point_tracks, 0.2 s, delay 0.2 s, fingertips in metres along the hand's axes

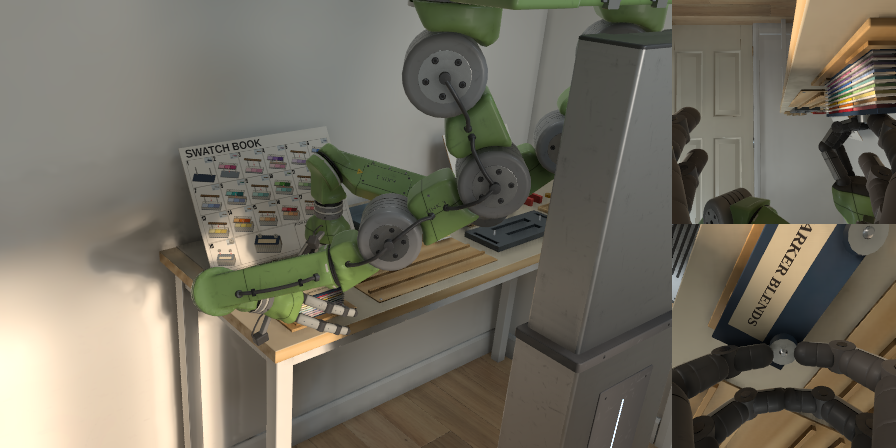R -19 113 1434, -2 89 45, -94 -17 29, 13, tips 18 -14 130, 18 15 130, -18 5 129, -18 -5 129. L -24 153 1280, 68 17 71, -63 -37 69, 126, tips 18 71 147, 18 -72 147, -18 -71 147, -18 71 147. Base. Camera 711, 4 -92 -39
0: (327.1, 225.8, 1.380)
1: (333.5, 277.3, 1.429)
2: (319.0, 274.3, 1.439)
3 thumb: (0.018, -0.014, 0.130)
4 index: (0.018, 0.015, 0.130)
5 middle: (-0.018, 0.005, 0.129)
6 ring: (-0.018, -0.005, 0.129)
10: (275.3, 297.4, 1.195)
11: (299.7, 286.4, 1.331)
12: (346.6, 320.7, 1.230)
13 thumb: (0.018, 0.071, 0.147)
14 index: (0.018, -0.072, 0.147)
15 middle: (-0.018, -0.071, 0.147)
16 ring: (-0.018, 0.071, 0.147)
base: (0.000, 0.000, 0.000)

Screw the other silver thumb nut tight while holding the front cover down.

0: (326.5, 225.7, 1.381)
1: (330.1, 276.6, 1.432)
2: (321.3, 274.8, 1.438)
3 thumb: (0.019, 0.001, 0.121)
4 index: (0.018, -0.008, 0.116)
5 middle: (-0.018, -0.015, 0.115)
6 ring: (-0.018, 0.015, 0.114)
10: (275.3, 299.4, 1.198)
11: (300.1, 290.3, 1.333)
12: (347.2, 321.8, 1.230)
13 thumb: (0.023, 0.073, 0.146)
